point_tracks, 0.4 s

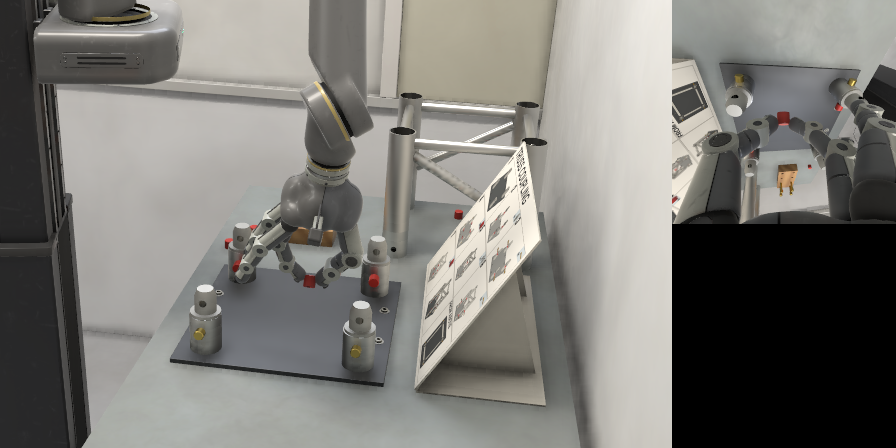R -37 69 1340, -14 78 61, -98 -20 3, 13, tips 0 -20 176, 30 95 176, 0 16 177, -30 95 176. Base. Camera 775, 4 -91 -41
0: (320.3, 205.5, 1.267)
1: (320.8, 272.4, 1.340)
2: (299.0, 267.9, 1.341)
3: (0.000, -0.020, 0.176)
4: (0.030, 0.095, 0.176)
5: (0.000, 0.016, 0.177)
6: (-0.030, 0.095, 0.176)
base: (0.000, 0.000, 0.000)

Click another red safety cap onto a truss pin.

0: (339.3, 182.6, 1.313)
1: (327.8, 258.6, 1.357)
2: (314.7, 255.3, 1.357)
3: (0.000, -0.013, 0.173)
4: (0.030, 0.096, 0.176)
5: (0.000, 0.005, 0.173)
6: (-0.030, 0.095, 0.175)
